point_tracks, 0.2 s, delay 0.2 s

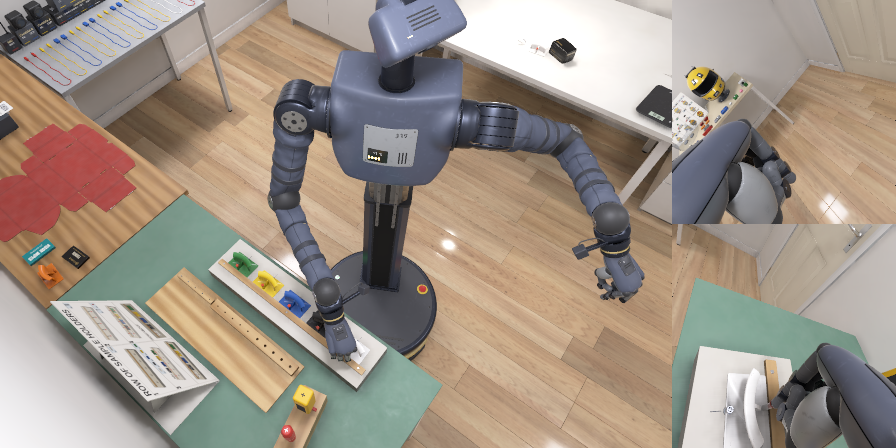R 33 364 1380, 4 56 83, 36 77 -53, 0, tips 21 44 80, 18 45 124, 6 44 74, -10 40 66, -22 39 60. L 660 175 1174, 3 55 83, -53 -70 48, 0, tips 21 -44 80, 18 -47 124, 6 -44 74, -10 -40 66, -22 -38 60. Base. Camera 1444, -3 -55 -84
0: (345.6, 334.1, 1.281)
1: (345.1, 346.3, 1.386)
2: (347.7, 352.6, 1.375)
3: (0.021, 0.044, 0.080)
4: (0.018, 0.045, 0.124)
5: (0.006, 0.044, 0.074)
6: (-0.010, 0.040, 0.066)
7: (-0.022, 0.039, 0.060)
10: (627.4, 271.7, 1.074)
11: (600.8, 291.4, 1.179)
12: (607.3, 297.7, 1.170)
13: (0.021, -0.044, 0.080)
14: (0.018, -0.047, 0.124)
15: (0.006, -0.044, 0.074)
16: (-0.010, -0.040, 0.066)
17: (-0.022, -0.038, 0.060)
base: (0.000, 0.000, 0.000)

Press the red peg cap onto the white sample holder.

0: (344.4, 338.6, 1.302)
1: (343.8, 349.9, 1.407)
2: (346.3, 356.2, 1.397)
3: (0.021, 0.045, 0.080)
4: (0.017, 0.047, 0.125)
7: (-0.023, 0.039, 0.060)
10: (627.3, 272.0, 1.074)
11: (600.8, 291.6, 1.179)
12: (607.3, 297.9, 1.170)
13: (0.022, -0.044, 0.080)
14: (0.017, -0.049, 0.125)
15: (0.006, -0.043, 0.074)
16: (-0.010, -0.040, 0.067)
17: (-0.023, -0.039, 0.060)
